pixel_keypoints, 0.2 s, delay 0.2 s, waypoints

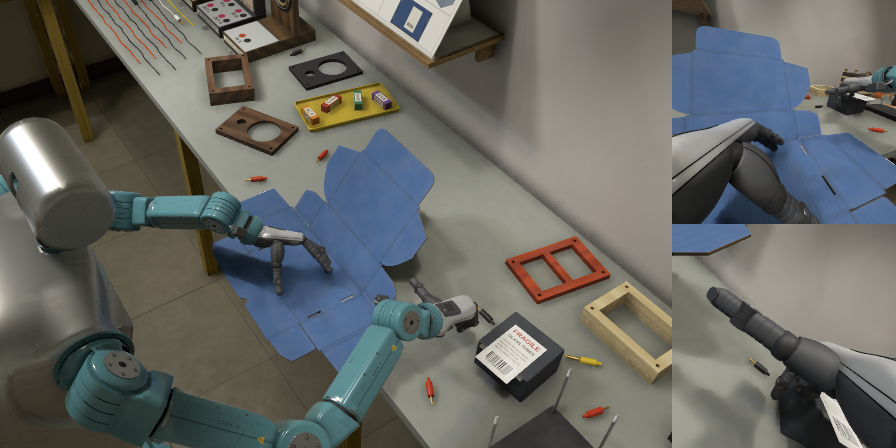R 251 209 1394, 33 56 76, 83 -55 5, 8, tips 123 19 41, 21 42 118, 5 40 64. L -68 115 1502, 39 92 6, -86 38 -35, 96, tips 15 12 123, 21 -106 124, 4 -107 126. Base. Camera 1969, -1 -70 -71

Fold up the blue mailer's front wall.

R573648475584695476593686476t500500500i500499500m500499500 L454491502443582520494559502t499500500m499500499 B500500500
